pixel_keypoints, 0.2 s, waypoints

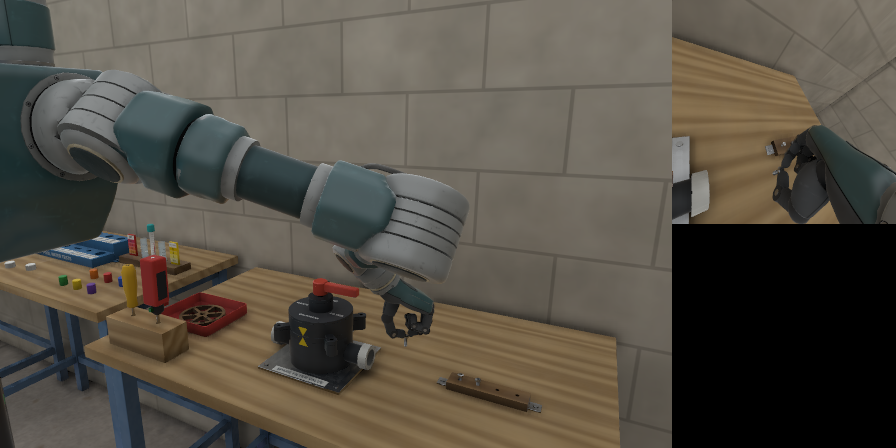R 138 221 885, 1 97 24, 97 -7 25, 0, tips 17 35 106, 19 55 108, 7 44 67, -10 41 60, -21 40 54. Base. Camera 538, -1 -97 -24

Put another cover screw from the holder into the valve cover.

R544570508537658507549656509t500503499i500497499m500501499r500500499l500500500 B500500500
